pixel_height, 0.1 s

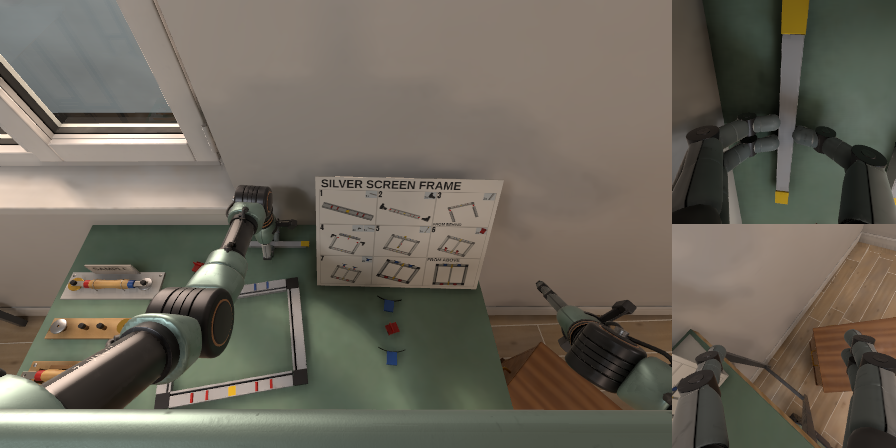R 484 648 212, 46 73 50, 63 13 -77, 126, tips 0 -75 146, 12 74 147, -12 74 147. L -183 794 463, 0 99 10, -1 10 -99, 12, tips 0 17 129, 12 -12 130, -12 -12 130. Base. Head 0 56. Camera 801, 0 83 56, 100 0 0

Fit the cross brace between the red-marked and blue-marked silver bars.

R571313153t500500500i500500500m500500500 L268247023499513500488t500495498i500505498m500504498 B500500500
